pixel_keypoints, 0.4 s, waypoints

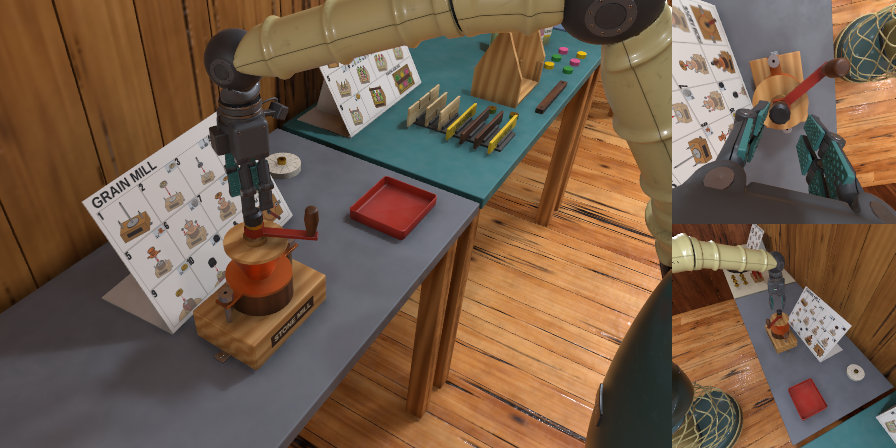R -142 -51 998, 0 78 63, 47 55 -69, 48. Base. Camera 903, 0 -77 -63

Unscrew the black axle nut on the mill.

R409391535410464533422498533 B500500500
